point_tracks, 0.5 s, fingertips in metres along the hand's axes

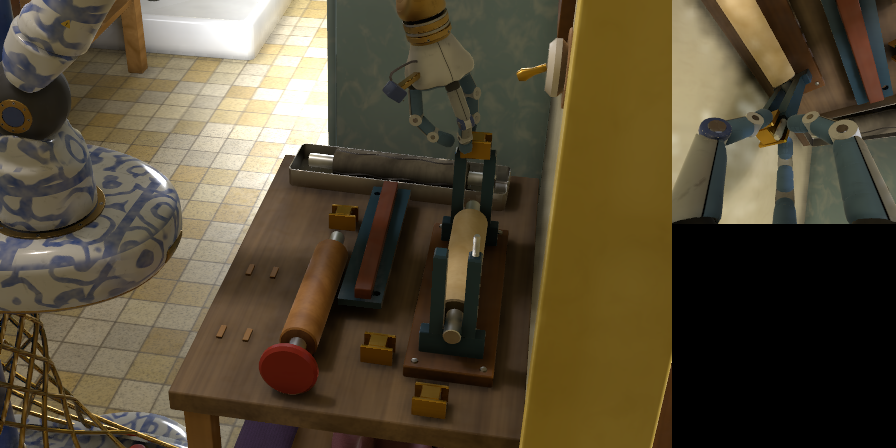R 165 -118 1381, 29 84 46, -28 -39 88, 23, tips 0 -23 147, 11 6 142, -19 13 147. Base. Camera 840, 0 -84 -55
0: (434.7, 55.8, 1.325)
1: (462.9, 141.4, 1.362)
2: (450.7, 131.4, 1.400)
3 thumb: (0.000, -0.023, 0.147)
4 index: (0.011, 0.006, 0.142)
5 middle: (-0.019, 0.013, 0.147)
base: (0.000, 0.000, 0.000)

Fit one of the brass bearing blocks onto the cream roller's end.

0: (428.7, 95.3, 1.357)
1: (458.5, 175.0, 1.398)
2: (450.9, 168.5, 1.423)
3 thumb: (0.001, -0.014, 0.143)
4 index: (0.011, 0.007, 0.142)
5 middle: (-0.013, 0.000, 0.142)
